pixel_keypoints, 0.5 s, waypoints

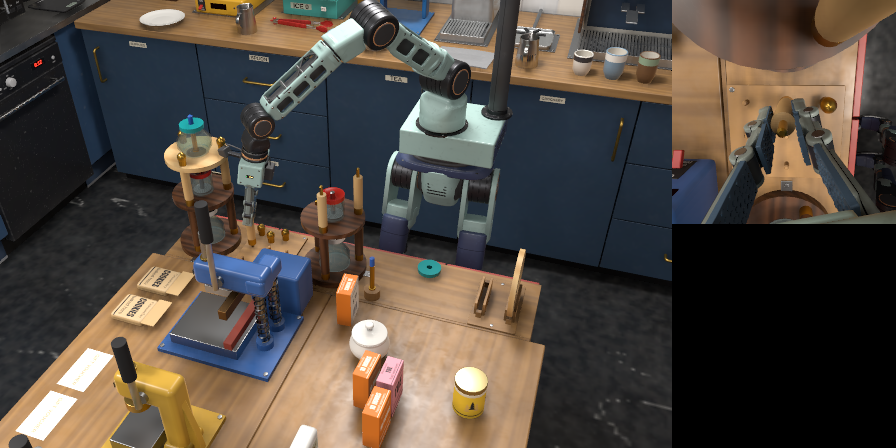R -225 -23 1806, -15 78 61, 10 -60 79, 20. Base. Camera 1172, -3 -80 -60

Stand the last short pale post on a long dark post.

R450364444443431448445421445 B500500500
